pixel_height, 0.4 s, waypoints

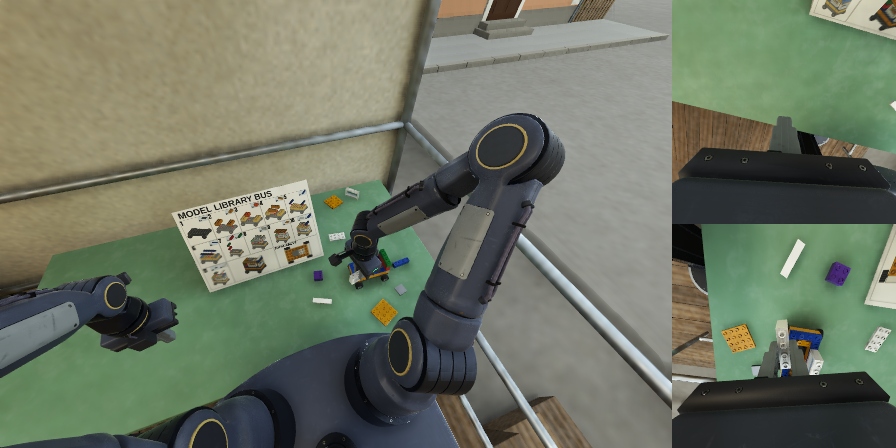R 74 678 342, 0 100 -1, -53 1 85, 15. L -385 590 137, 0 100 0, 88 0 48, 0. Base. Camera 804, 0 79 62, 100 0 0

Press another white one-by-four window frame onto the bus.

R373264110501529499485 L168335214 B500500500
